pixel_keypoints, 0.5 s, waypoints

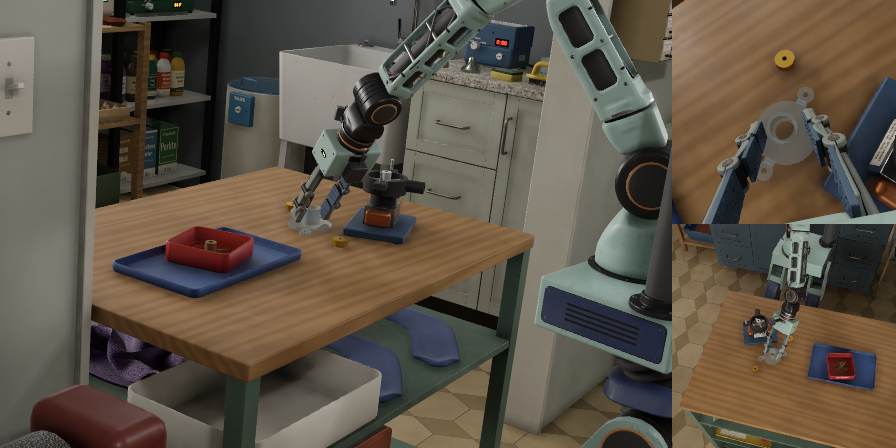R -40 -28 2029, -39 63 67, 83 -8 55, 48. Base. Camera 1469, 10 -95 -28

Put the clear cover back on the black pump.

R502410500467477503486475496 B500500500
